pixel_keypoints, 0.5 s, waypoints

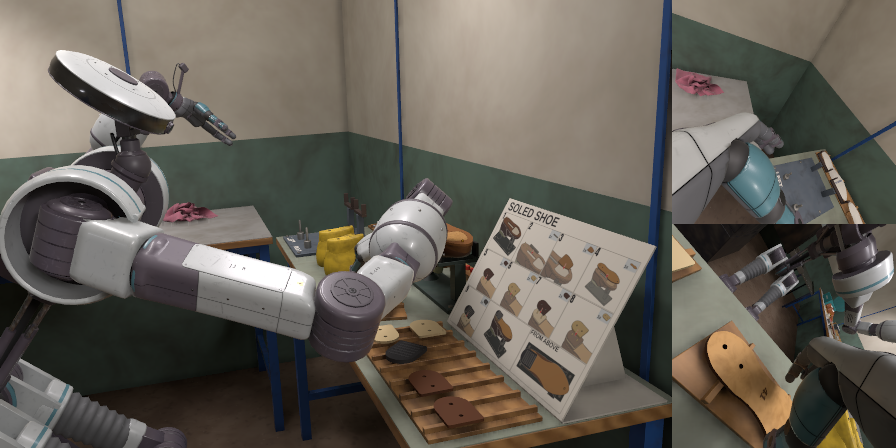R 99 134 1479, 4 72 69, -100 6 -1, 55, tips 21 7 153, 21 109 155, 9 54 92. L -342 -287 1881, 83 55 -2, 3 -9 -100, 119, tips 21 14 152, 30 -130 154, 6 -130 154. Base. Camera 531, -6 -97 -23

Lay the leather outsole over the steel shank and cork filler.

R539532501553582500526585500t499500500i500500500m500500500 L359331500 B500500500
